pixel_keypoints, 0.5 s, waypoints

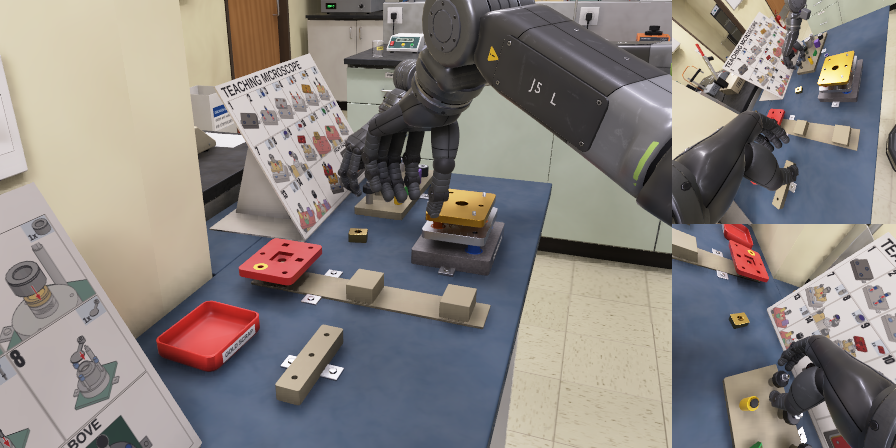R 65 -74 1149, 2 92 40, -92 17 -34, 40, tips 15 19 124, 23 74 125, 6 74 125, -10 40 66, -22 39 60. L 95 -31 663, 2 92 40, 39 36 -85, 36, tips 15 -21 124, 21 -72 125, 4 -72 125, -13 -73 121, -27 -75 109. Base. Camera 439, -2 -92 -40

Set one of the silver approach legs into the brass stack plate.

R532353501543440499521446503t500508500i500492500m500492500r500500500l500500500 L588297500596469503572447497t500500500i500500500m500500500r500500500l500500500 B500500500
